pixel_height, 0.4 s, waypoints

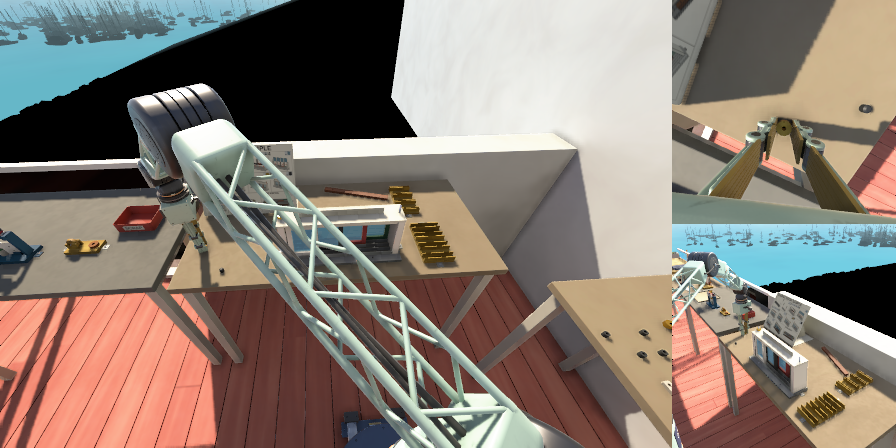R -532 755 679, 0 100 0, 40 0 -92, 28. Base. Camera 783, 0 69 72, 100 0 0

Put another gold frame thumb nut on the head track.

R199241038500500500472
